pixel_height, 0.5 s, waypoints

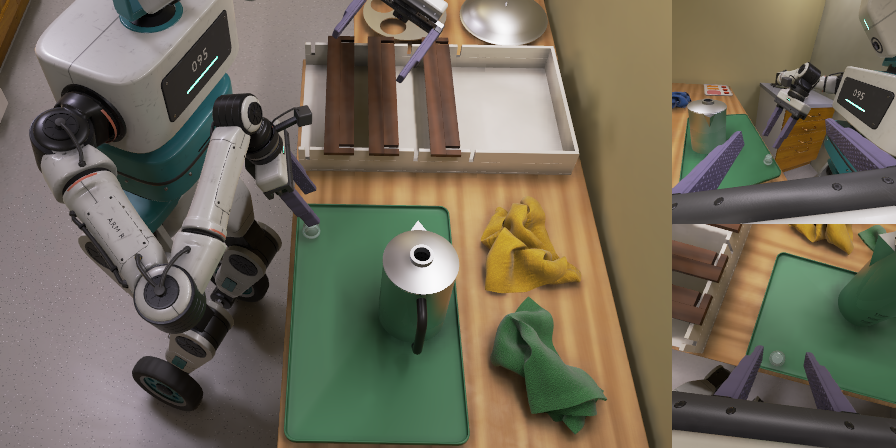R -44 1031 796, 40 91 4, 10 0 -99, 64. L 66 857 1001, -53 18 -83, -82 -34 46, 128. Camera 1146, 0 81 59, 100 0 0

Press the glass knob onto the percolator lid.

R306209084500496503500 L370051289
